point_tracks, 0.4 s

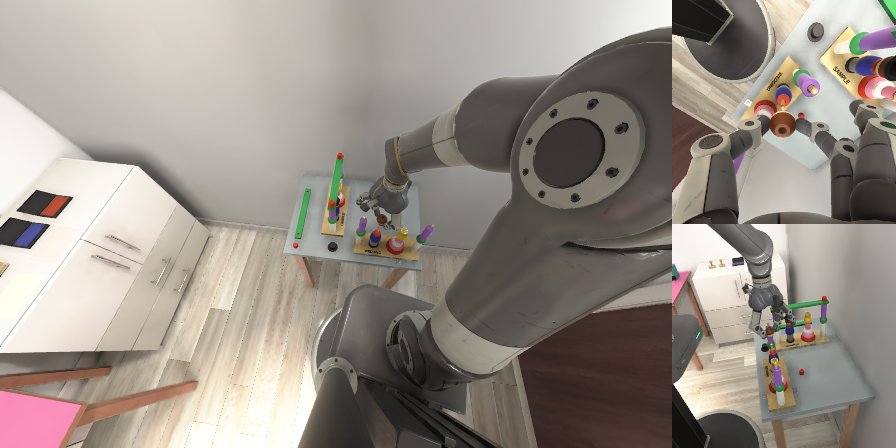R 153 -21 743, 0 48 88, -50 -76 42, 32, tips 0 -30 175, 30 94 176, 0 25 178, -30 95 177. Camera 872, 0 -48 -88
0: (388.8, 195.3, 0.638)
1: (385.8, 222.6, 0.733)
2: (376.8, 210.9, 0.754)
3: (0.000, -0.030, 0.175)
4: (0.030, 0.094, 0.176)
5: (0.000, 0.025, 0.178)
6: (-0.030, 0.095, 0.177)

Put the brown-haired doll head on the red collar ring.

0: (385.8, 201.9, 0.669)
1: (382.5, 225.6, 0.766)
2: (376.3, 217.6, 0.782)
3: (0.000, -0.021, 0.173)
5: (0.000, 0.011, 0.174)
